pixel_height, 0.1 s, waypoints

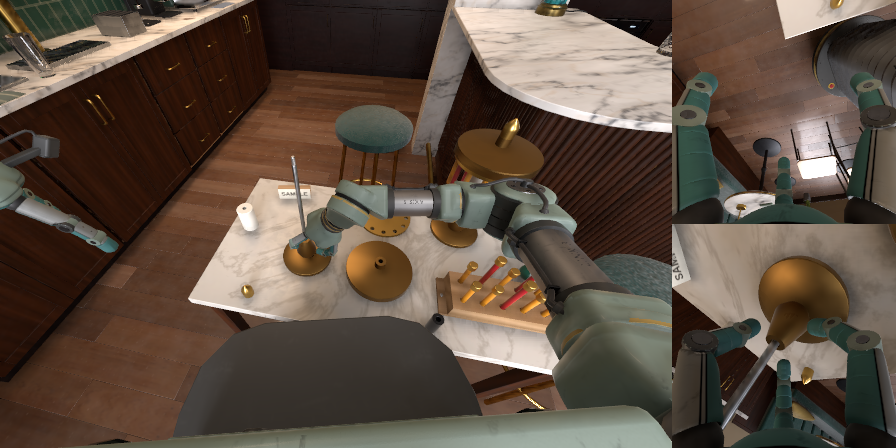R -69 533 390, -42 86 27, -8 26 -96, 58, tips 0 -37 147, 32 18 146, -32 18 146. L -415 298 207, 0 100 0, 100 0 6, 142, tips 0 82 147, 71 -41 147, -71 -41 147. Base. Camera 615, 0 76 64, 100 0 0

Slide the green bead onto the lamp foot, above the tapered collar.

R312232125500500499501t500500500i501501500m501500500 L047246317500500500500 B500499500
